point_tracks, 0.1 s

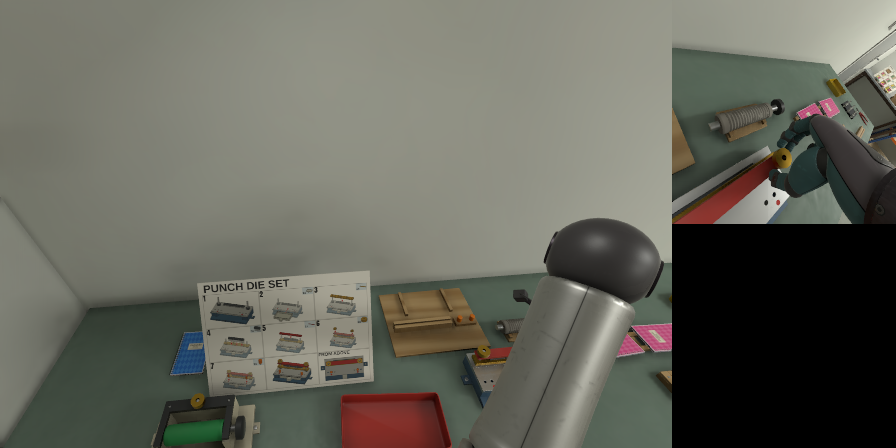R 540 309 820, -1 80 60, 79 -36 49, 34, tips 16 23 124, 23 71 125, 7 72 125, -10 40 65, -22 39 60. Base. Camera 846, 0 -79 -61
0: (566.3, 313.8, 0.748)
1: (540.8, 349.3, 0.806)
2: (550.6, 337.9, 0.833)
3: (0.016, 0.023, 0.124)
4: (0.023, 0.071, 0.125)
5: (0.007, 0.072, 0.125)
6: (-0.010, 0.040, 0.065)
7: (-0.022, 0.039, 0.060)
base: (0.000, 0.000, 0.000)

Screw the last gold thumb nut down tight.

0: (567.0, 314.0, 0.746)
1: (544.9, 351.5, 0.801)
2: (547.3, 335.1, 0.838)
3: (0.014, 0.021, 0.125)
7: (-0.021, 0.039, 0.059)
